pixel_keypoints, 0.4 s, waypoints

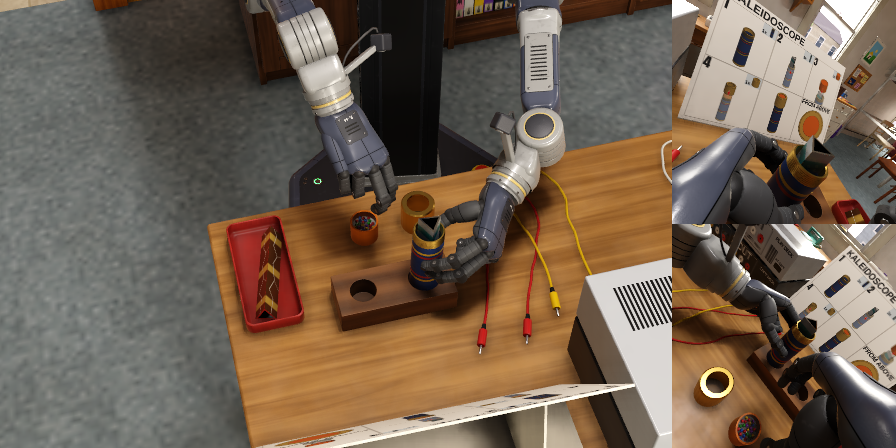R 44 -54 1549, 4 62 79, 54 65 -54, 58, tips 15 10 124, 24 83 125, 6 83 125, -10 41 66, -22 40 58. L 128 41 1503, -89 41 20, -22 -76 61, 35, tips 15 -21 124, 24 -70 125, 6 -72 125, -10 -43 56, -22 -42 51. Base. Camera 1311, -4 -62 -79

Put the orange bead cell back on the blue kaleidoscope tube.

R525391531510448528543495530t500500500i500500500m500500500r500500500l501500501 L669489500587525497594559503t503465488i498517495m500519492r500501500l500500500
